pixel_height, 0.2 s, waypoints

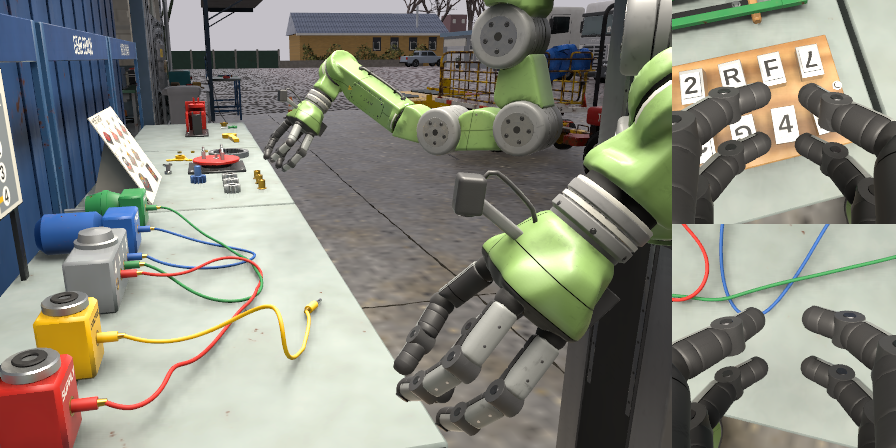R -136 227 1302, -57 77 -28, -45 0 89, 22, tips 18 -19 146, 18 19 146, -18 19 146, -18 -19 147. L 67 230 366, -64 77 3, 4 -1 100, 16, tips 18 16 147, 18 -16 147, -18 -16 147, -18 16 146. Base. Camera 427, 0 28 96, 100 1 0

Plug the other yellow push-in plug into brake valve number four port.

R278158201499500500501t500500500i500500500m500500500r500500500 L434376201499499501499t500500500i500500500m500500500r500500500 B498498500
